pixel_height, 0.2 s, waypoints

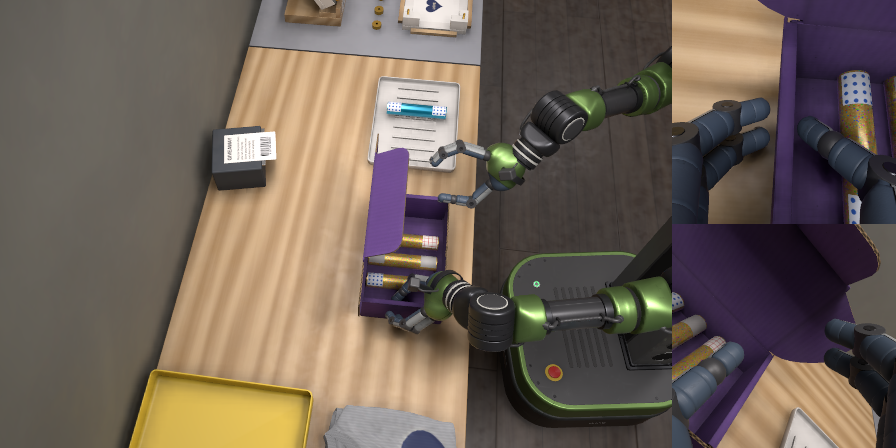R 173 997 654, -97 22 -7, -21 -74 64, 57, tips 0 -38 145, 12 37 146, -12 36 147. L 85 1130 446, -66 74 10, 14 0 99, 19, tips 0 18 144, 12 -18 146, -12 -17 146. Base. Camera 1186, -3 87 49, 100 3 0

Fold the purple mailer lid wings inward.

R439168188479498491494t500502500i500498501m500498500 L397302078500500500511t500507501i500495501m500493501 B500500500
